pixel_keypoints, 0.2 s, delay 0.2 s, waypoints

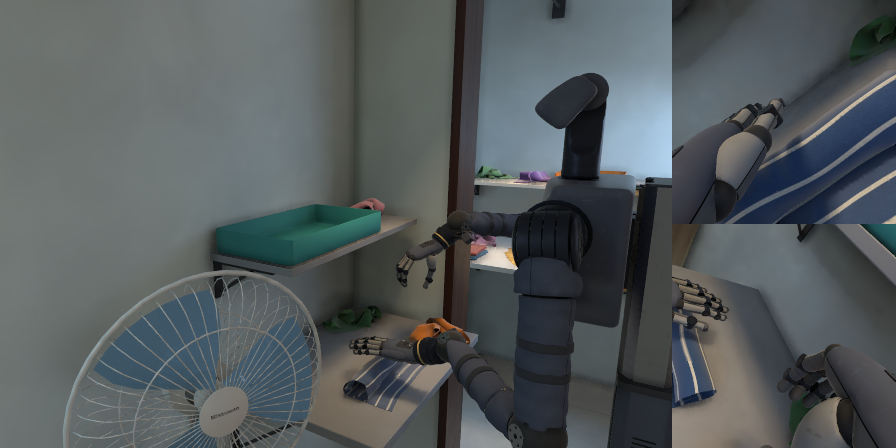R 234 175 1432, -17 97 17, -96 -13 -23, 51, tips 14 14 124, 21 80 125, 4 80 125, -12 81 122, -28 83 109. L 123 384 1263, -38 82 43, 75 55 -38, 29, tips 55 -104 74, 27 -143 97, 4 -153 102, -18 -145 97, -40 -123 85. Base. Camera 1419, 0 -98 -21

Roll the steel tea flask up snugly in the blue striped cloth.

R586528500590590500565585499t500500500i500500500m500500500r500500500l500500500 L553671519539727520528711517i500500500m500500499r500501500l500500500 B501500500
